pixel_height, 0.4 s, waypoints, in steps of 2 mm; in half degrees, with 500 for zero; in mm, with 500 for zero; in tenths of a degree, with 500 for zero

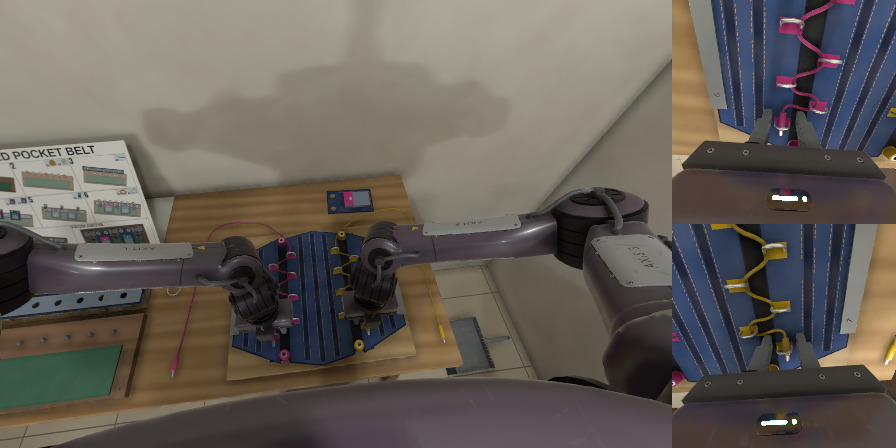R 71 718 225, 0 100 0, 99 0 12, 34. L -145 717 197, 0 100 0, 99 0 12, 34. Base. Camera 1590, 0 82 57, 100 0 0

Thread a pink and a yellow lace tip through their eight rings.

R366323436 L273335436 B500500500
